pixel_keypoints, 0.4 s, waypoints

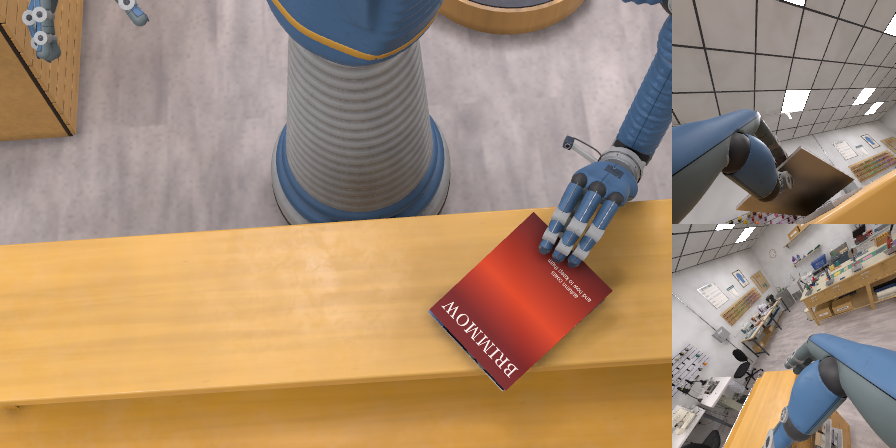R -440 -345 1718, 31 95 8, -95 30 12, 154, tips 26 -17 196, 37 167 198, 7 168 200, -22 168 194. L 406 40 1797, -54 84 -7, 17 19 97, 0, tips 26 -60 197, 36 -85 200, 7 -85 199, -22 -85 193. Camera 1778, -5 -38 -92

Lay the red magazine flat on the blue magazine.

R233127500300188500212235500 L745454508713535519712534519t502472490i500521491m501508496r500502499
